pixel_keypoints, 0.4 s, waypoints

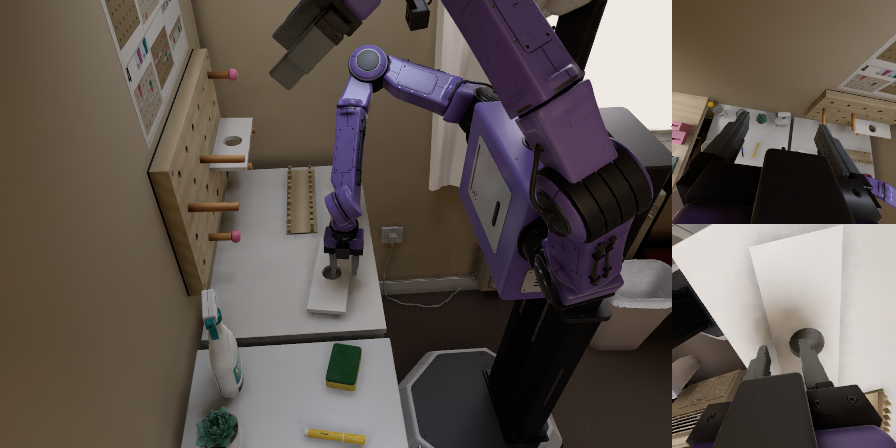R 22 113 1278, 2 74 67, -99 -6 10, 42. L -57 -197 579, -69 56 45, -6 -67 74, 94. Base. Camera 1723, -2 -74 -67

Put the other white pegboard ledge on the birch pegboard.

R508525516 L523133501 B500500500
